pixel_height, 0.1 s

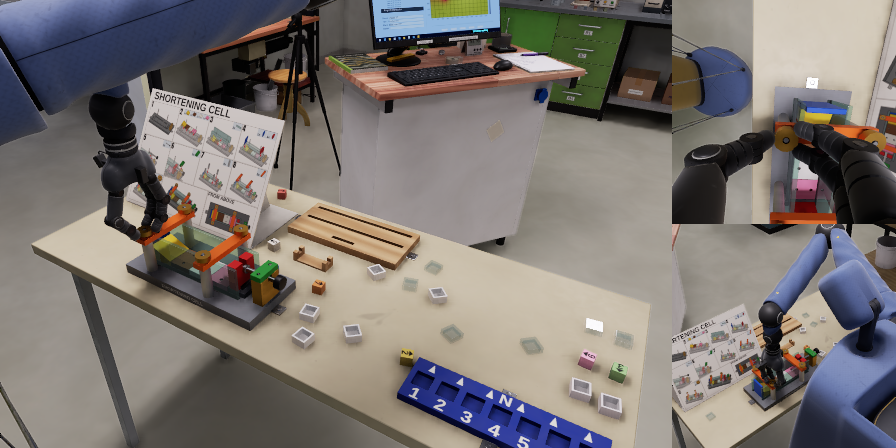R -404 591 919, 2 100 3, 52 -3 86, 22, tips 0 -23 176, 15 21 178, -15 21 178. Base. Camera 727, 1 53 85, 100 -2 0

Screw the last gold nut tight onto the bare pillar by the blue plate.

R141226136500533500484t500513495i500489496m500489496 B500500500
